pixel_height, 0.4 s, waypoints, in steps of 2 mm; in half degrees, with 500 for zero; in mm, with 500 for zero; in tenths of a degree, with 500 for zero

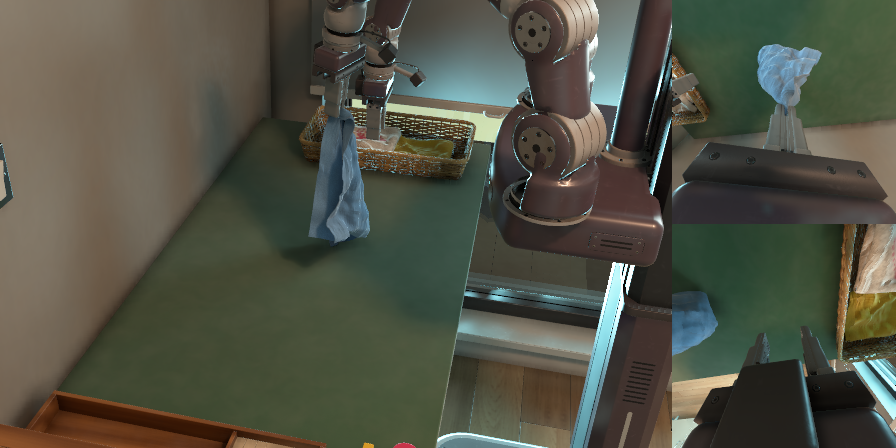R 102 779 1645, 0 100 1, 23 -1 97, 46. L 10 622 1397, -8 99 7, -56 2 -83, 3. Base. Camera 1744, 1 53 85, 100 -2 0

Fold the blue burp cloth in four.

R372128483503495505500 L332107562502480499497 B500500500
